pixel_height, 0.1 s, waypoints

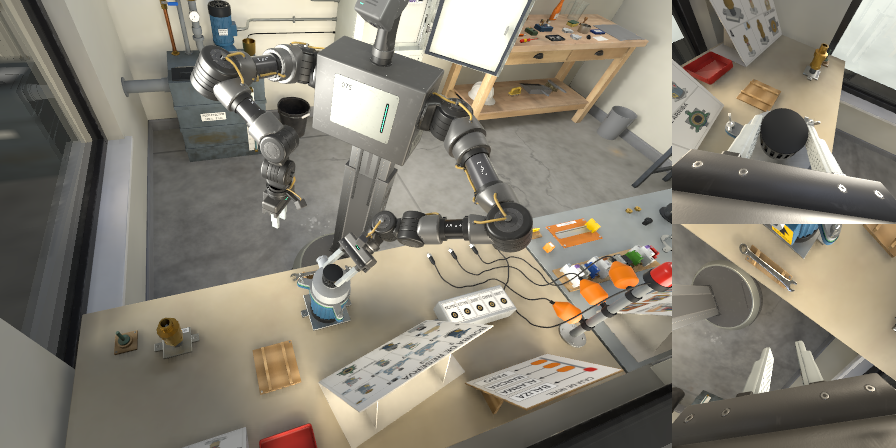R -89 843 715, 0 100 0, -41 0 -91, 32. L 84 860 539, -69 57 -45, -55 0 84, 58. Base. Camera 1082, 8 76 64, 99 -11 0

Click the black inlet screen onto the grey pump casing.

R278219239500499500500 L332274213501500499490 B500500500
